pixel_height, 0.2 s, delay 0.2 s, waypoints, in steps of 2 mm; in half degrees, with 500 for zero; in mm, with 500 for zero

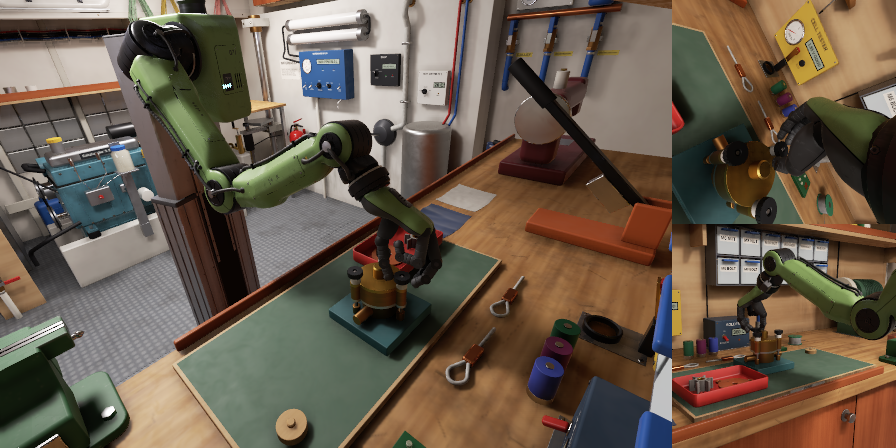R 85 324 413, -11 95 -30, 93 0 -36, 28, tips 15 25 124, 24 68 125, 6 68 125, -10 40 66. Camera 1347, -3 48 88, 100 6 0

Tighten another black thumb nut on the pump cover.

R402274511500500500492t500504500i500497500m500496500r500500499
